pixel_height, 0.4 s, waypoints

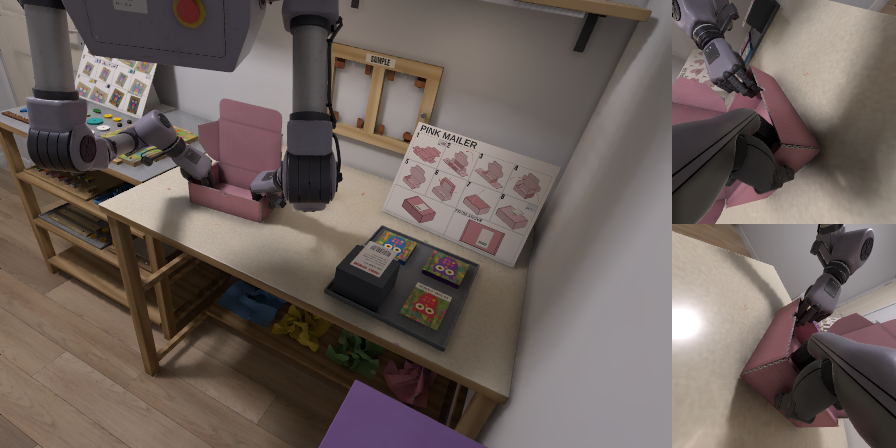R -129 643 999, 6 92 39, -93 -10 36, 4, tips 12 34 123, 21 52 122, 5 53 122, -12 43 53, -28 40 51. L -340 644 1060, -2 92 40, -97 -12 23, 3, tips 13 -37 124, 21 -55 122, 5 -56 120, -12 -43 56, -28 -40 51. Base. Camera 676, 7 56 82, 99 -12 0

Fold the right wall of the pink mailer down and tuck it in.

R265202041500500506503t500499500i500501500m500501500r500500500l500500500 L198185041495503481502t500501500i500498500m500499500r500499501l500500500 B500500500
